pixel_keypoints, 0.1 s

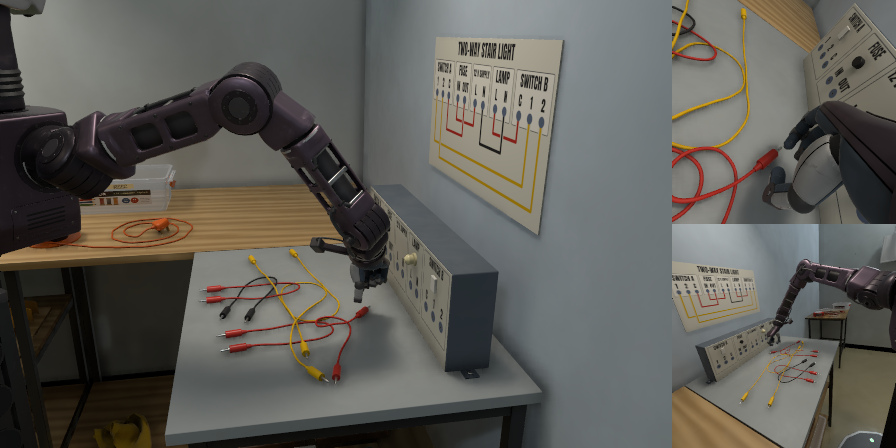R 45 135 1032, -4 94 33, 20 -32 93, 12, tips 14 22 90, 14 57 91, 6 37 62, -8 34 55, -18 32 50. Base. Camera 1309, 0 -95 -32

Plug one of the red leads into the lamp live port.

R526521482516617484525605487t500500500i500500500m500500500r500500500l500500500 B500500500
